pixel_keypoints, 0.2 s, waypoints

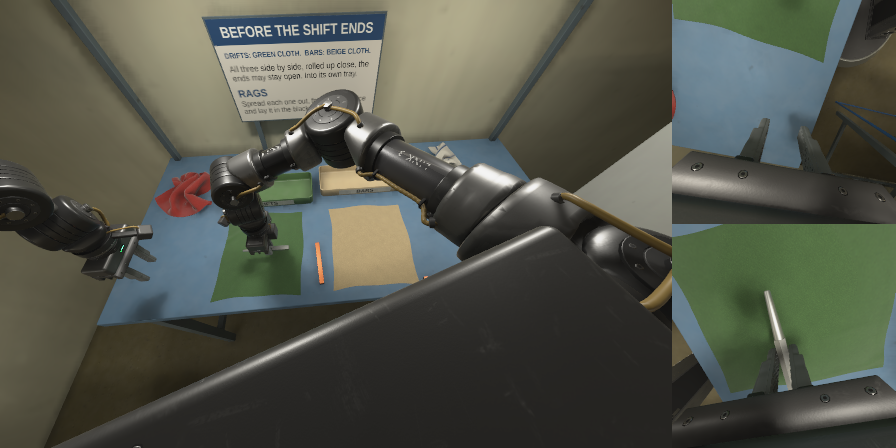R -206 74 685, 0 54 84, -8 -84 54, 15. L -475 110 560, 0 54 84, 10 84 -53, 40. Base. Head -23 57. Camera 672, 0 -54 -84

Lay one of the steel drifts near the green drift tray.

R412509514425544516426533508 L269532499 B500500500 E501500
